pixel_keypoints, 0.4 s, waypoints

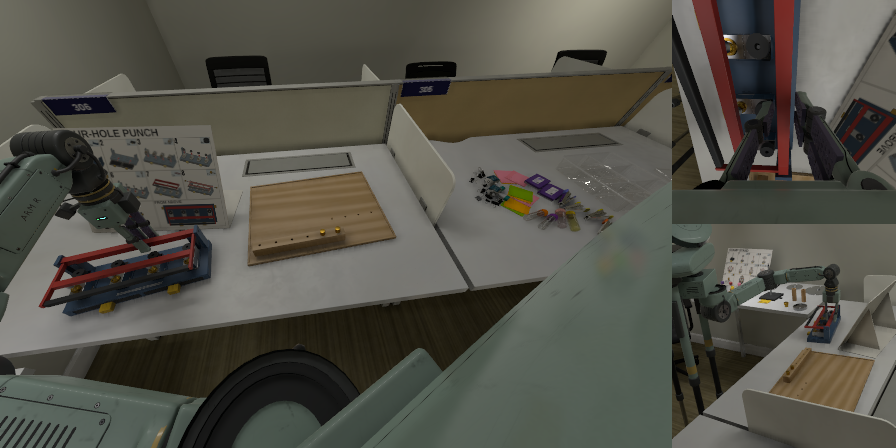R -487 43 568, 1 69 73, -33 -69 65, 27. Base. Head -32 48. Camera 543, 0 -67 -74

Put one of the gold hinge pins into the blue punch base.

R254442415 B500500500
